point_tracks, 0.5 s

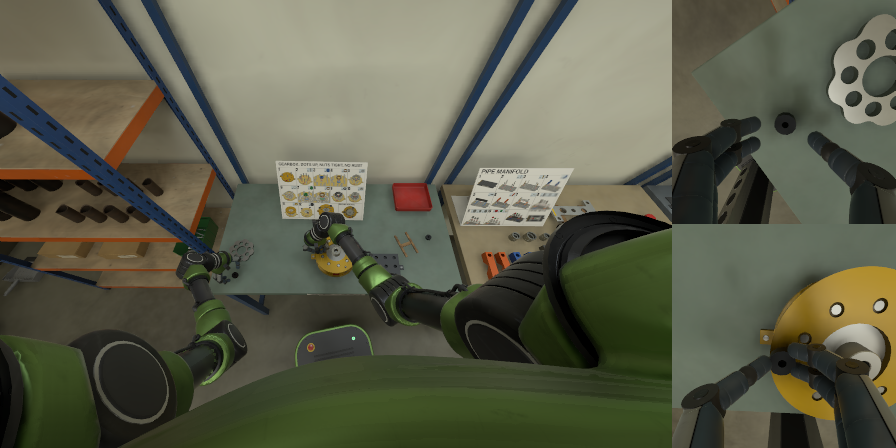R -81 115 996, 2 49 87, 98 -16 7, 16, tips 0 -21 143, 12 12 146, -12 13 146. L -456 213 980, -2 53 85, 56 -69 45, 48, tips 0 33 145, 12 -32 146, -12 -32 146. Base. Head -11 60. Camera 1828, 0 -50 -87
0: (314.1, 237.1, 0.892)
1: (312.8, 249.6, 0.995)
2: (320.9, 248.3, 0.997)
3: (0.000, -0.021, 0.143)
4: (0.012, 0.012, 0.146)
5: (-0.012, 0.013, 0.146)
10: (219.4, 261.0, 0.878)
11: (236.6, 265.5, 0.995)
12: (224.7, 277.8, 0.964)
13: (0.000, 0.033, 0.145)
14: (0.012, -0.032, 0.146)
15: (-0.012, -0.032, 0.146)
base: (0.000, 0.000, 0.000)
head: (-0.186, 1.050)

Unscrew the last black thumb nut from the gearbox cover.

0: (314.5, 236.7, 0.891)
1: (316.5, 251.0, 0.990)
2: (316.7, 246.4, 1.001)
3: (0.000, 0.009, 0.128)
4: (0.012, -0.014, 0.132)
5: (-0.012, -0.013, 0.133)
10: (219.4, 261.0, 0.878)
11: (236.7, 265.5, 0.995)
12: (224.6, 277.9, 0.964)
13: (0.000, 0.034, 0.145)
